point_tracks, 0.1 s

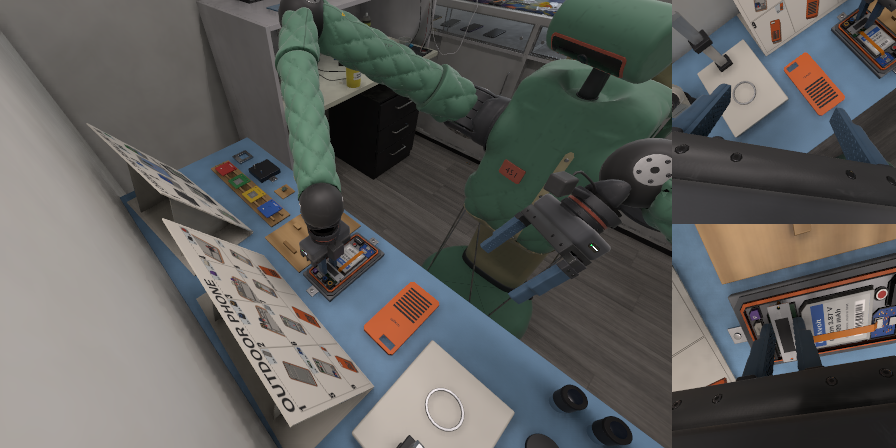R -19 101 740, 4 66 75, 74 -53 42, 21. L 267 69 479, -62 64 45, 7 -53 85, 110. Base. Camera 1483, -4 -66 -75
0: (323.7, 233.1, 0.650)
1: (320.8, 269.0, 0.731)
2: (333.4, 259.2, 0.748)
10: (576.4, 217.3, 0.425)
11: (487.5, 242.5, 0.534)
12: (521.0, 296.0, 0.424)
base: (0.000, 0.000, 0.000)

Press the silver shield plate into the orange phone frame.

0: (323.8, 233.5, 0.651)
1: (321.2, 269.1, 0.732)
2: (333.1, 259.8, 0.749)
10: (576.2, 217.3, 0.425)
11: (487.4, 242.5, 0.534)
12: (520.9, 296.0, 0.424)
